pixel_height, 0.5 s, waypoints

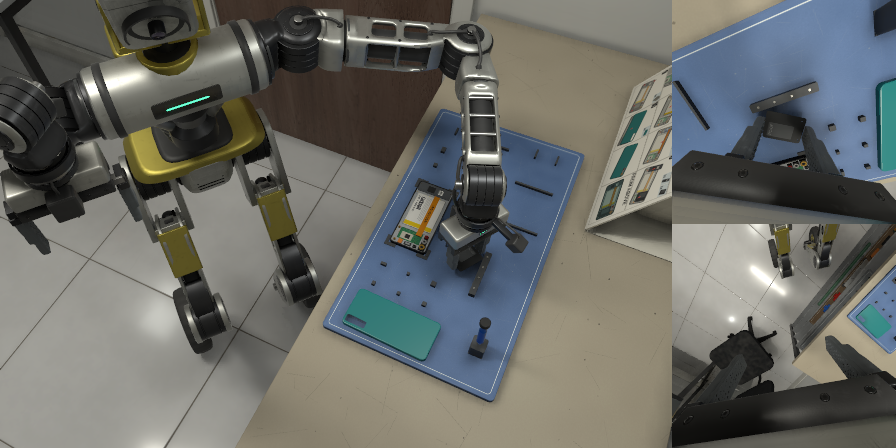R -347 677 450, 0 100 0, 92 0 40, 110. L 197 1013 595, 0 100 0, -86 0 -51, 53. Base. Camera 1059, -3 83 55, 100 4 0

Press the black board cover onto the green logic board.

R088226381 L416232045500596500499 B500500500
